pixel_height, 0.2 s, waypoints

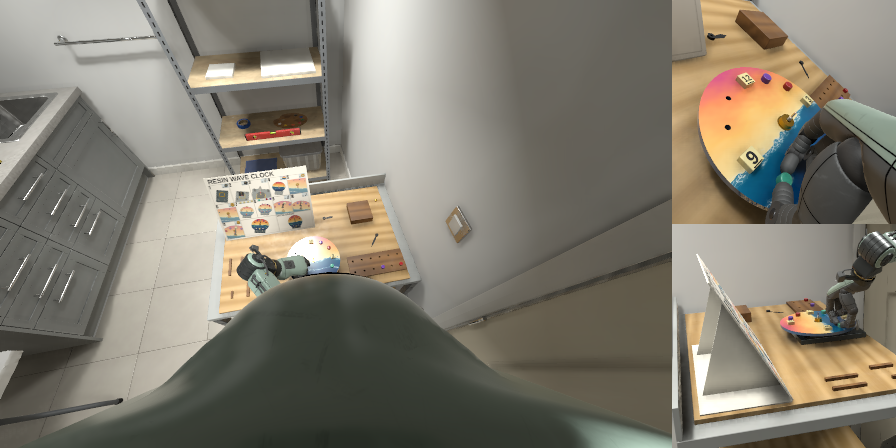R -160 914 333, 0 100 0, 92 0 38, 4, tips 22 39 129, 25 70 131, 8 54 76, -13 51 67. Base. Camera 968, 0 85 53, 100 0 0

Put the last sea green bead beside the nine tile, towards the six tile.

R296271062500500500505t500495500i500506500m500499501r500500500 B500500499
